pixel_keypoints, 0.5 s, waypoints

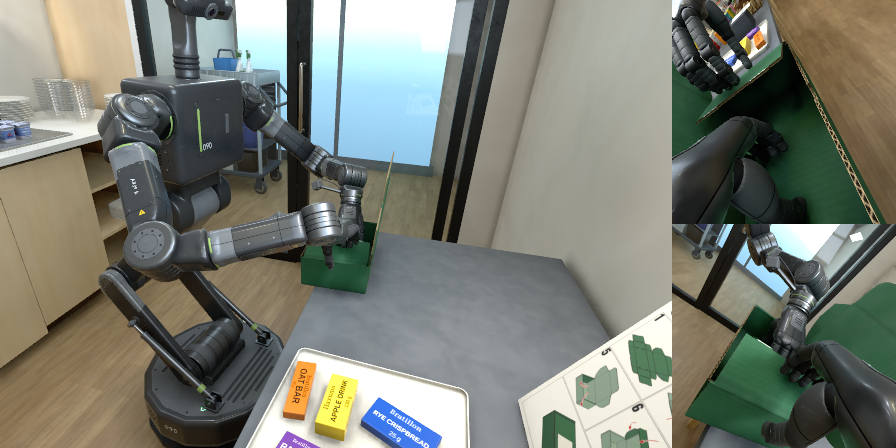R -2 71 915, 5 73 68, 30 -66 69, 60, tips 15 10 125, 21 87 125, 4 83 125, -13 83 122, -27 86 109. L 19 81 1082, -4 91 42, 5 -42 91, 59, tips 16 -10 124, 21 -84 125, 4 -85 125, -12 -85 122, -28 -87 109. Base. Camera 557, 5 -90 -43

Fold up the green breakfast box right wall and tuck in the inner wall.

R496495521493565520502534515t500500500i500496500m500501501r500500500l500500500 L508485501506531505505553498t497501501i500499499m501500500r500500500l500501500 B500500500
